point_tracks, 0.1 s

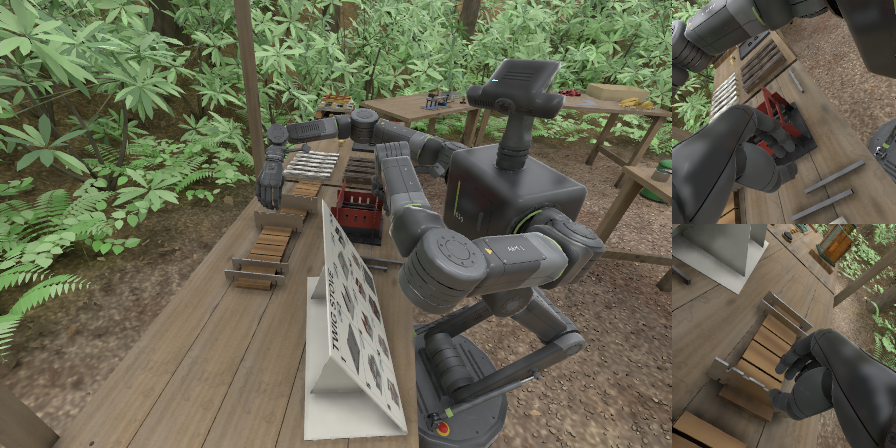R -198 -68 1027, -4 86 50, -10 50 -86, 20, tips 15 30 124, 21 64 125, 4 64 125, -12 65 121, -27 66 109. L 148 -42 858, -3 80 59, -17 58 -80, 13, tips 15 -33 124, 23 -60 125, 6 -61 126, -10 -40 66, -22 -39 59. Base. Camera 644, 4 -83 -56
0: (273.7, 168.7, 0.967)
1: (277.5, 200.2, 1.044)
2: (274.3, 205.5, 1.010)
3: (0.015, 0.030, 0.124)
4: (0.021, 0.064, 0.125)
5: (0.004, 0.064, 0.125)
6: (-0.012, 0.065, 0.121)
7: (-0.027, 0.066, 0.109)
10: (394.0, 168.8, 0.787)
11: (387.6, 211.0, 0.845)
12: (388.0, 204.7, 0.871)
13: (0.015, -0.033, 0.124)
14: (0.023, -0.060, 0.125)
15: (0.006, -0.061, 0.126)
16: (-0.010, -0.040, 0.066)
17: (-0.022, -0.039, 0.059)
base: (0.000, 0.000, 0.000)

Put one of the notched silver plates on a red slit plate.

0: (274.3, 171.5, 0.972)
1: (277.8, 203.0, 1.048)
2: (275.1, 207.5, 1.018)
3: (0.015, 0.035, 0.124)
4: (0.021, 0.059, 0.125)
5: (0.004, 0.060, 0.125)
6: (-0.012, 0.060, 0.121)
7: (-0.027, 0.061, 0.109)
10: (393.9, 168.8, 0.787)
11: (387.5, 211.1, 0.845)
12: (387.9, 204.7, 0.871)
17: (-0.021, -0.039, 0.059)
